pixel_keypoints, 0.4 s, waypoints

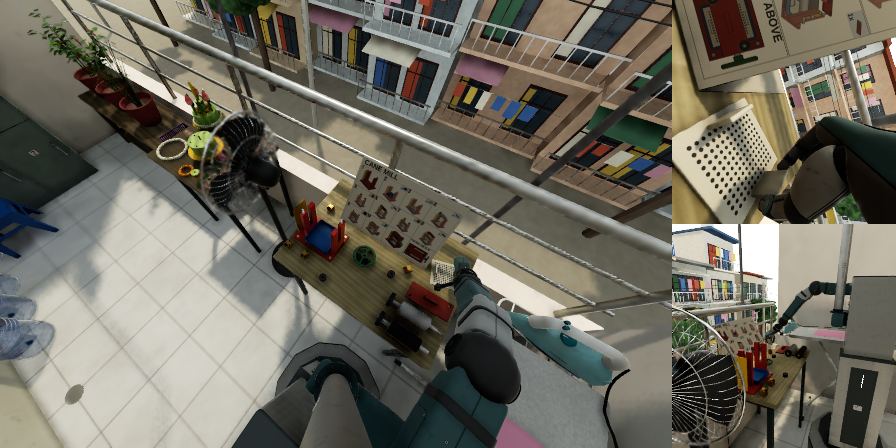R 481 198 887, 38 53 76, 25 -85 47, 20, tips 16 21 124, 15 68 126, 6 43 69. Base. Head 125 61. Camera 895, 0 -49 -87

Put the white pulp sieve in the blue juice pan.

R613559518622575510620566503t500505499i501495499m500500500 B500500500 E500500
